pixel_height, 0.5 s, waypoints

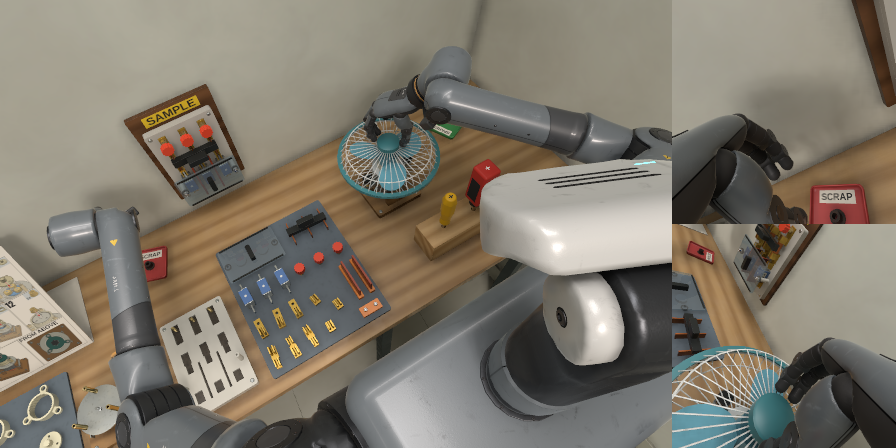R 53 721 631, 0 100 0, -91 0 42, 48, tips 16 12 124, 26 77 125, 6 76 124, -14 42 56. L -555 779 431, 0 100 1, 66 1 -75, 40, tips 17 -19 123, 26 -75 125, 6 -75 125, -13 -40 67. Base. Camera 928, -8 87 50, 100 9 0

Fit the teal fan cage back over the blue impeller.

R398108292500500500532t501486500i501518500m500519500r500498509 L117238149500500500499t500501500i500500499m500500500r500500500 B500500500
